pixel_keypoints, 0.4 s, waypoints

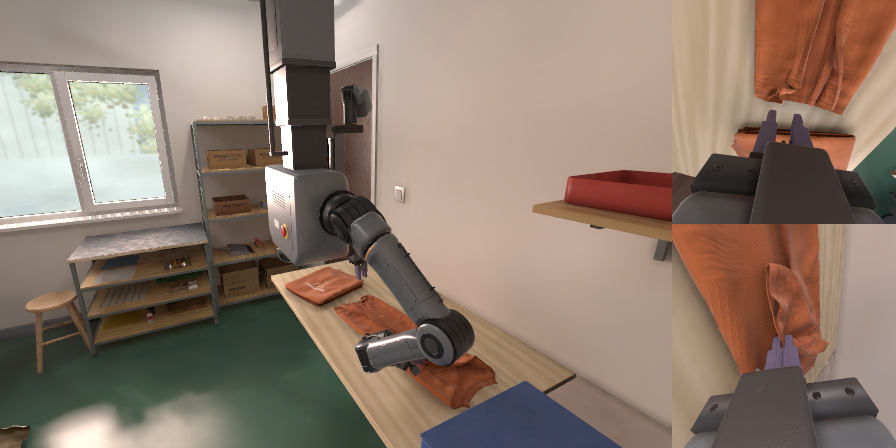R 283 456 1100, 68 46 57, 50 -86 10, 4. L 118 237 1501, 9 94 32, -84 25 -49, 23. Base. Camera 1587, -2 -96 -27

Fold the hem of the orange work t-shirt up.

R562687500578709499586690501 L523540500 B500500500
